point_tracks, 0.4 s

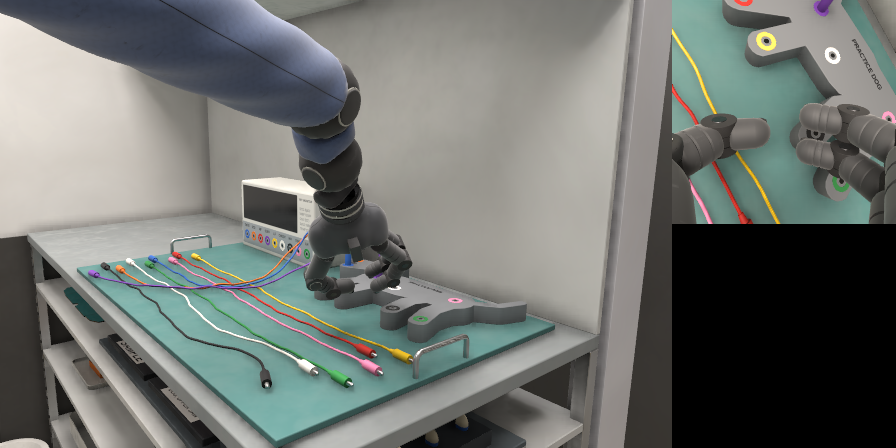R 40 96 853, 18 66 73, 96 -29 3, 20, tips 0 -22 158, 15 21 160, -15 21 160. Base. Camera 1230, 0 -98 -19
0: (348.5, 235.2, 0.765)
1: (348.5, 288.2, 0.853)
2: (373.2, 280.5, 0.854)
3: (0.000, -0.022, 0.158)
4: (0.015, 0.021, 0.160)
5: (-0.015, 0.021, 0.160)
base: (0.000, 0.000, 0.000)

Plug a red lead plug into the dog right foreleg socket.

0: (356.3, 236.1, 0.737)
1: (346.9, 317.5, 0.773)
2: (371.1, 309.1, 0.790)
